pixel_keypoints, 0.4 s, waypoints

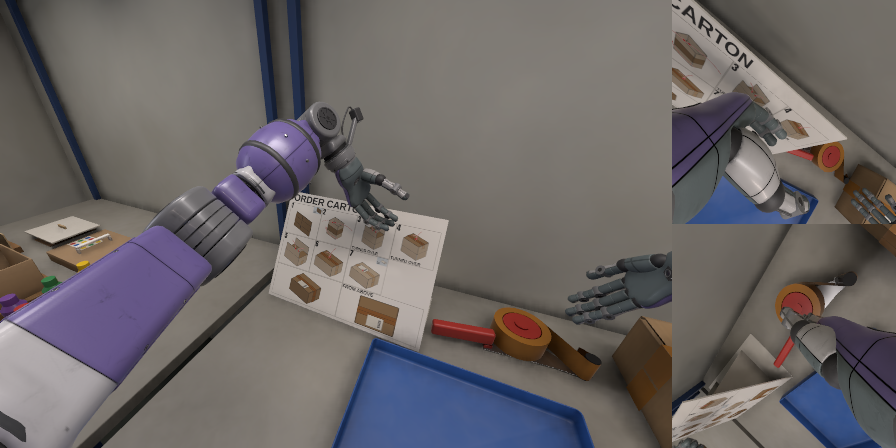R 397 72 438, -89 -8 45, 23 77 60, 30, tips 56 103 74, 27 143 97, 4 154 102, -17 145 98. L 124 -35 541, 81 53 -25, 7 -51 -86, 71, tips 15 -6 124, 21 -92 126, 4 -91 125, -13 -91 122. Base. Head 25 27. Camera 525, 0 -89 -46

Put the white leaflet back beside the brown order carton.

R841582499740550503731577496t500500500i500500500m500500500r500500500 L513408504552464542544477525t500494500i500508500m500509500r500508500 B500500500 E500500
